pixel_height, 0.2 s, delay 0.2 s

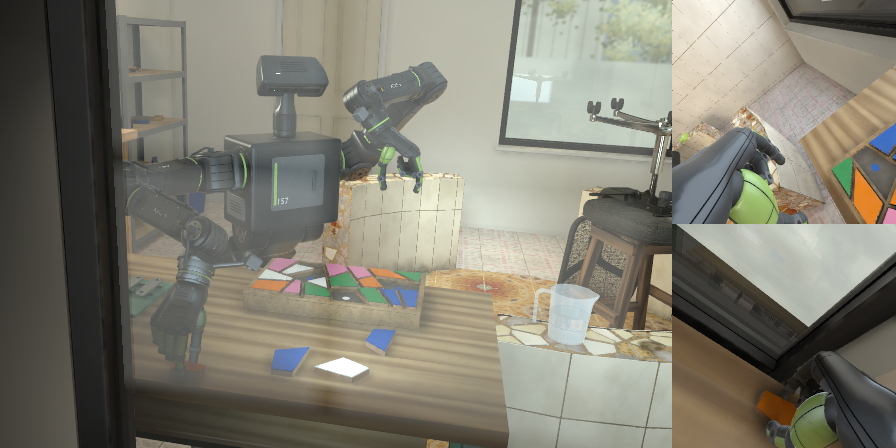R -230 543 977, 0 100 0, -24 0 -97, 15, tips 15 25 124, 15 65 125, 7 44 71, -10 40 63, -21 39 57. L 164 315 1438, 1 100 0, -97 1 22, 40, tips 15 -9 124, 15 -84 125, 6 -43 74, -10 -40 66, -21 -40 59. Base. Camera 559, 1 28 96, 100 -5 0

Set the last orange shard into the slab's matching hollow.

R201346037500478500486t501512497i501487497m500500495r500500495l500501496 L399185244500500500501t500500500i500500500m500500500r500499499l500500500 B500500500
